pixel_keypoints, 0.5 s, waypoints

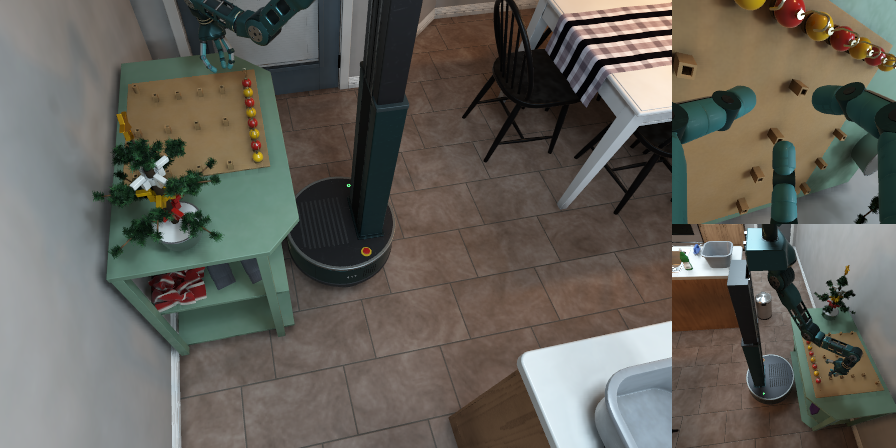R -410 -570 1606, 20 85 48, 7 48 -88, 46, tips 0 -31 152, 27 16 152, -27 16 152. Base. Camera 2048, 2 -53 -85

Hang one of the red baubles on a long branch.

R401211558410257558405264569t500501500i500500500m500500500
